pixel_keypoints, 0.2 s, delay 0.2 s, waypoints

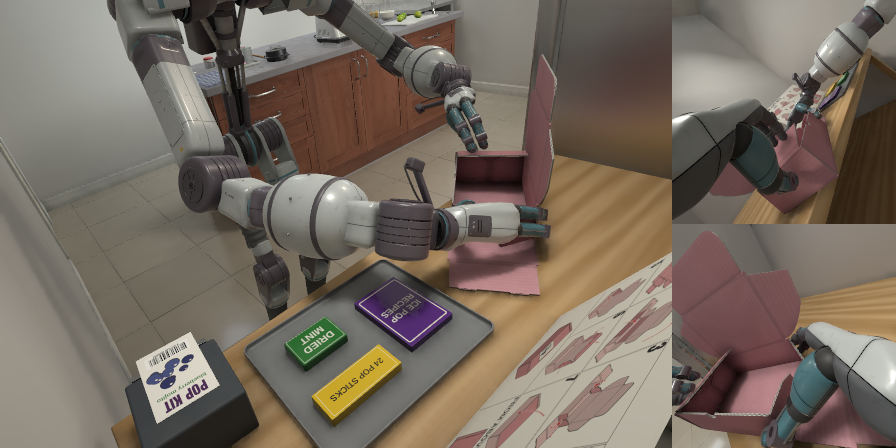R 290 -14 768, 37 -5 93, 93 9 -36, 119, tips 21 -21 146, 31 144 144, 5 142 148. L 312 -171 923, 31 93 -18, 32 8 95, 61, tips 21 -18 153, 30 -101 154, 5 -99 155. Base. Camera 1363, -14 -83 -54

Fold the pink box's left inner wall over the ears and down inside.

R651491501614482501693493502t503521506i499493503m500485503 L621334505639409502640398509t500500500i500503500m501500500 B500500500
